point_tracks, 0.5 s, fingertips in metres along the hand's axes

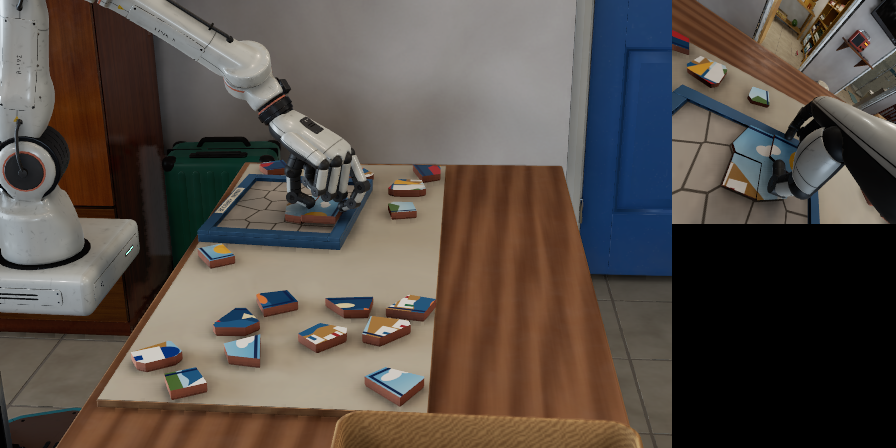R -18 -24 1831, 3 93 36, 93 11 -36, 27, tips 24 33 157, 24 100 157, 9 64 89, -15 61 79, -31 60 72. Base. Camera 697, -3 -93 -37
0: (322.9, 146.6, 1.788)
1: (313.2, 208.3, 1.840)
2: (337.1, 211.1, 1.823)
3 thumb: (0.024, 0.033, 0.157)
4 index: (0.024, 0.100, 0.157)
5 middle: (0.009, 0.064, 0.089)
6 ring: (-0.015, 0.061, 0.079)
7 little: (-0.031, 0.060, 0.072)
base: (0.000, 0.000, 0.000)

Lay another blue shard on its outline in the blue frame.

0: (323.1, 147.6, 1.789)
1: (317.1, 209.7, 1.838)
2: (333.4, 211.6, 1.826)
3 thumb: (0.025, 0.046, 0.152)
4 index: (0.025, 0.088, 0.153)
5 middle: (0.009, 0.063, 0.089)
7 little: (-0.030, 0.059, 0.073)
